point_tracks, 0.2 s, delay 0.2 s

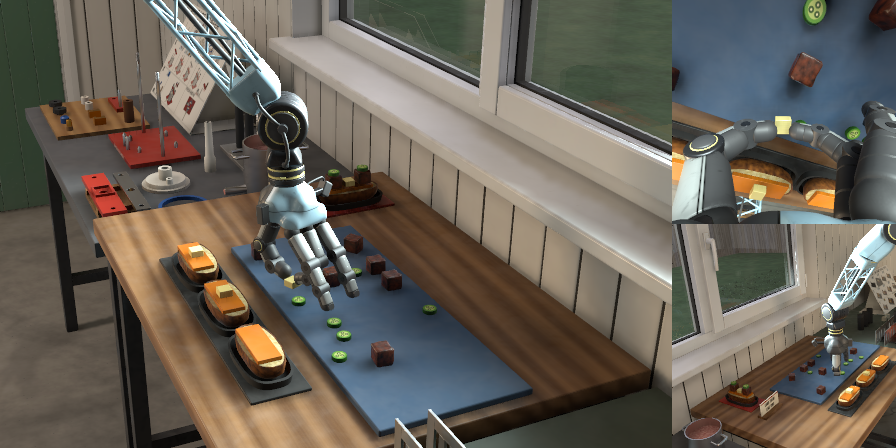R -72 94 1622, 4 93 37, 73 22 -65, 14, tips 0 -21 158, 30 107 170, 0 16 160, -30 107 170. Base. Camera 800, 0 -91 -42
0: (287.9, 212.2, 1.578)
1: (285.4, 275.8, 1.633)
2: (299.4, 280.9, 1.611)
3: (0.000, -0.021, 0.158)
4: (0.030, 0.107, 0.170)
5: (0.000, 0.016, 0.160)
6: (-0.030, 0.107, 0.170)
base: (0.000, 0.000, 0.000)

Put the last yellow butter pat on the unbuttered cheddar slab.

0: (274.7, 221.0, 1.496)
1: (275.0, 288.8, 1.546)
2: (286.6, 290.0, 1.540)
3: (0.000, -0.017, 0.156)
4: (0.030, 0.099, 0.175)
5: (0.000, 0.011, 0.158)
6: (-0.030, 0.098, 0.175)
